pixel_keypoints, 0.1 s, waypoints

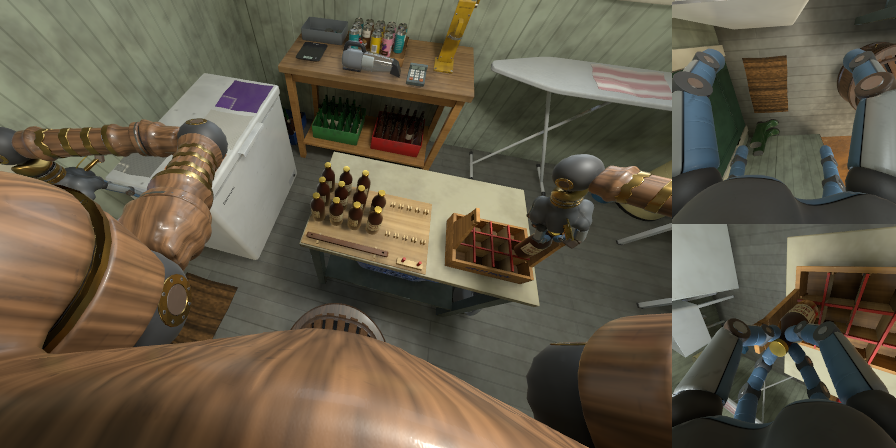R 680 31 710, 47 52 71, -42 -58 70, 22, tips 0 -20 177, 16 -1 177, 1 21 176, -25 2 178. L -739 -41 747, 0 47 88, 90 -39 21, 195, tips 0 110 179, 110 0 179, 0 -110 179, -110 0 179. Base. Camera 880, 0 -46 -89

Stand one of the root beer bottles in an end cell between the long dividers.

R721482499717517506707509492t500513492i483500490m498484491r522495488 L243448502313462501243499502 B500500500
